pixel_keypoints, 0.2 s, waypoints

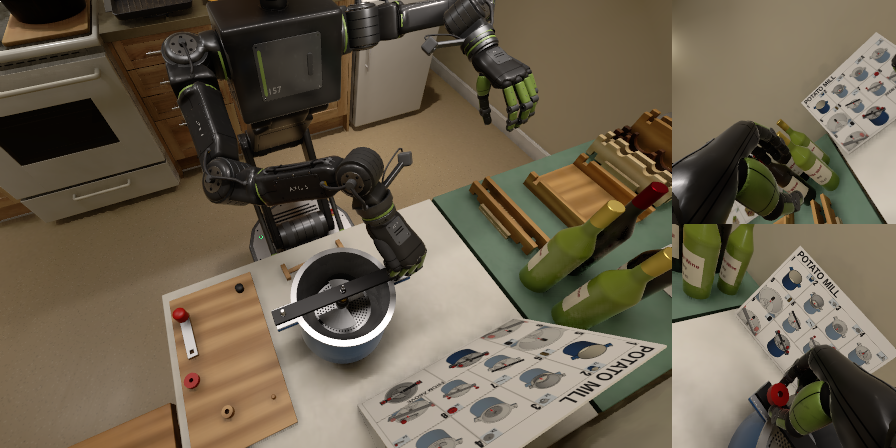R 124 80 646, 1 57 82, 71 58 -41, 13, tips 15 27 124, 15 66 126, 7 44 66, -10 41 59, -21 41 54. L 336 -211 670, 27 81 51, -34 -41 84, 50, tips 15 -14 124, 21 -79 126, 4 -79 125, -13 -80 122, -27 -82 110. Base. Camera 759, 0 -58 -81

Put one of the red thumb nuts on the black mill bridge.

R572511505557555500565565509t500504499i500495499m500500501r500500500l501500500 L660252500650342496674348504t500500500i500500499m500501500r500501500l500501500 B501500500
